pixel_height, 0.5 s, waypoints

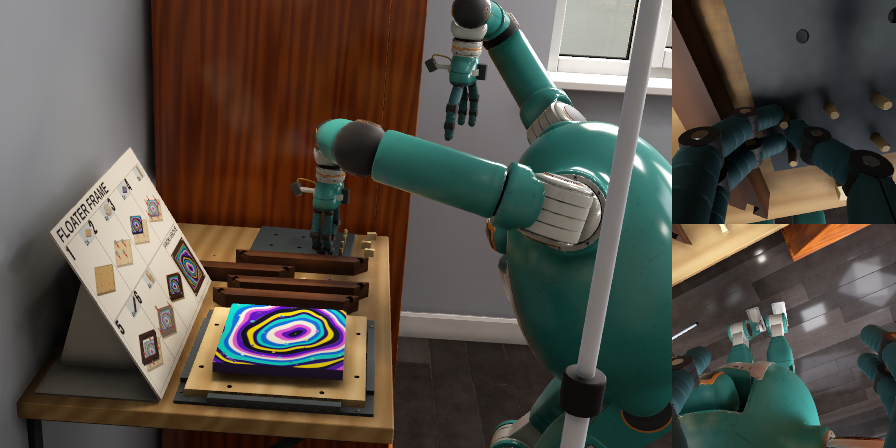R 276 453 1750, 0 100 0, 41 0 91, 113, tips 0 -65 145, 12 64 147, -12 65 146. L 17 704 1672, 0 100 0, 36 0 93, 0, tips 0 9 145, 12 -9 147, -12 -5 145. Base. Camera 736, 2 36 93, 100 -5 0

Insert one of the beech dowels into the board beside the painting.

R457125283500500500499t500500500i500499500m500500500 L321230075500479500500t500495498i500507497m500503499 B500500500
